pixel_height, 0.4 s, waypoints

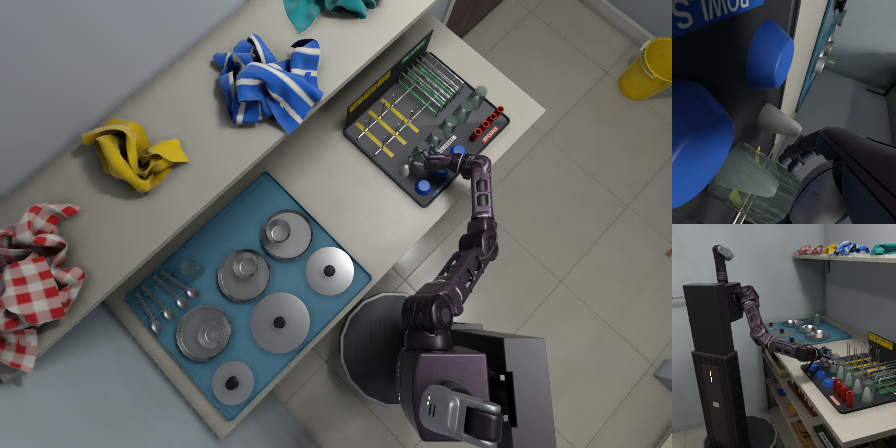R 288 1227 513, -43 42 80, -88 1 -48, 63, tips 12 1 104, 20 77 105, 5 77 105, -9 34 51, -18 33 46. Base. Camera 1290, 0 98 21, 100 0 0

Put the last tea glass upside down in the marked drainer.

R424152082500500500499t500501500i500501500m500501500r500500502l501500503 B500500500
